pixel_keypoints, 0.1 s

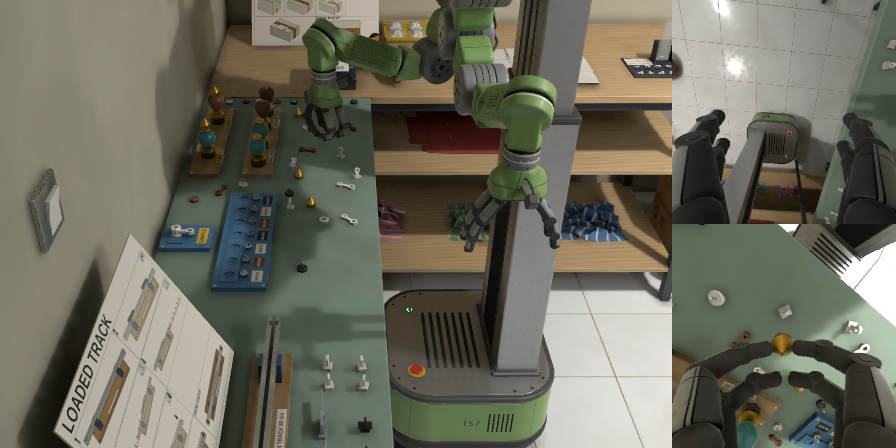R -26 -217 2023, 2 84 55, 58 44 -69, 18, tips 18 -18 131, 18 16 131, -18 11 130, -18 -10 130. L 300 23 1414, 0 83 56, -100 4 -5, 126, tips 18 74 147, 18 -74 147, -18 -74 147, -18 74 147. Base. Camera 1016, -1 -83 -56

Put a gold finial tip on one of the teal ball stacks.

R481297501479361497486365504t500503498i500496498m500500500r500499500 L680430500630521500712516500 B500500500
